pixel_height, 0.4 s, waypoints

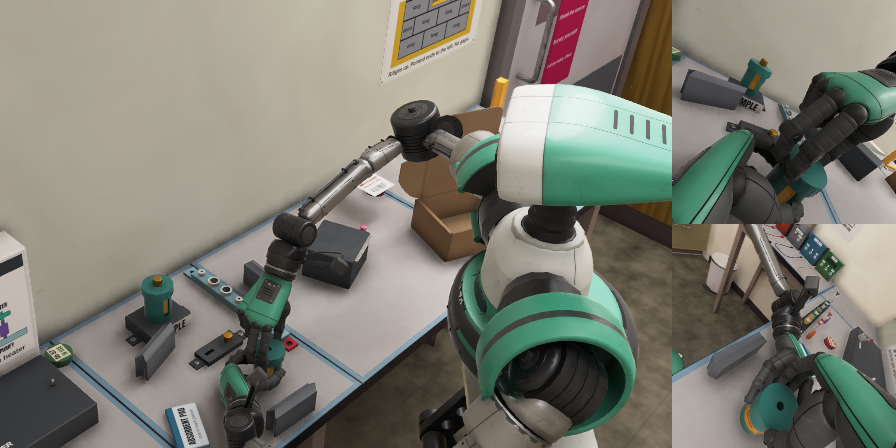R -15 1138 1178, 1 100 1, -43 1 -90, 49, tips 14 13 124, 25 77 125, 6 78 125, -10 41 57, -22 41 52. L -17 1181 1175, 56 30 77, 81 0 -59, 44, tips 15 -16 124, 23 -75 126, 6 -76 125, -10 -43 56, -22 -42 51. Base. Camera 1220, 6 58 81, 100 -9 0

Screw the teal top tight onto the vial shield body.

R267348079500581500485t505546485i497476494m499477492r500500499l501500500 L265365039499500500485t504455483i498524493m500522492r500500501l500501500 B500500500
